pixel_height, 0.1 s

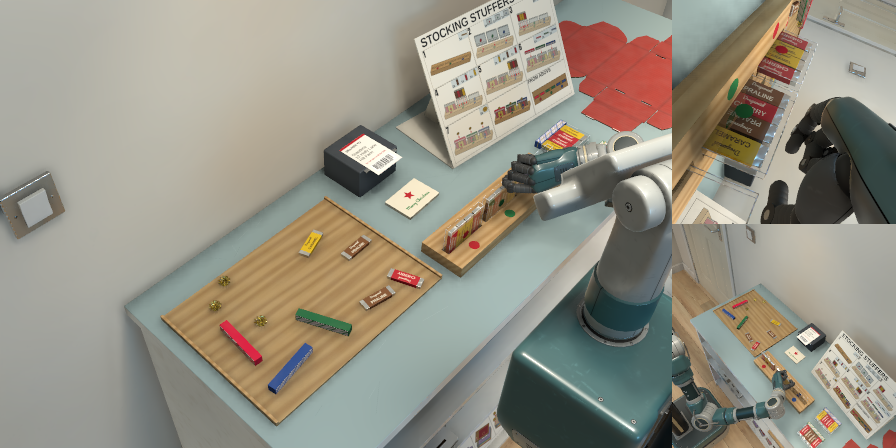R 336 1049 1135, -66 36 66, -70 1 -71, 16, tips 17 25 107, 17 69 108, 7 44 70, -10 41 61, -22 40 54. Base. Camera 1149, -1 73 69, 100 2 0

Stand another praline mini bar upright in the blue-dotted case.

R504167121490504491501t500500500i500500500m499500503r500500502l501500504 B500500500
